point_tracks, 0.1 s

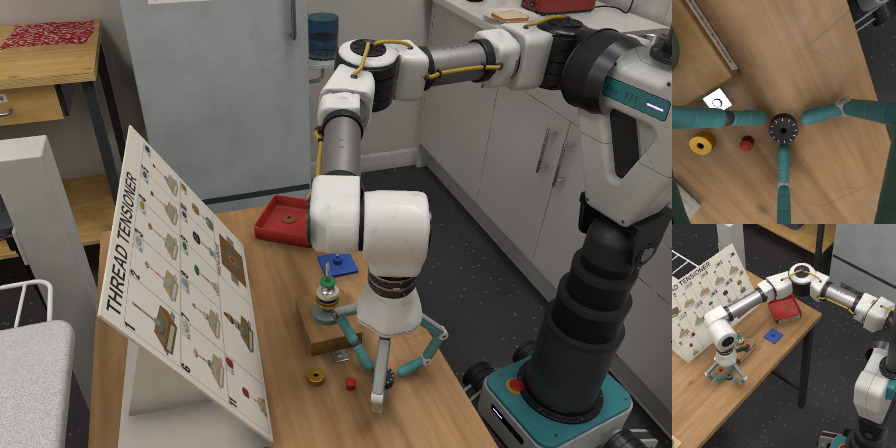R 67 238 798, -1 81 58, 75 39 -54, 41, tips 0 -27 168, 24 14 168, -23 13 167. Camera 640, 1 -81 -58
0: (386.6, 329.3, 0.728)
1: (365.2, 375.9, 0.815)
2: (398.8, 399.4, 0.781)
3: (0.000, -0.027, 0.168)
4: (0.024, 0.014, 0.168)
5: (-0.023, 0.013, 0.167)

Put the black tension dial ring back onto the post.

0: (386.3, 331.1, 0.730)
1: (364.9, 377.3, 0.817)
2: (398.4, 400.9, 0.784)
3: (0.000, -0.027, 0.167)
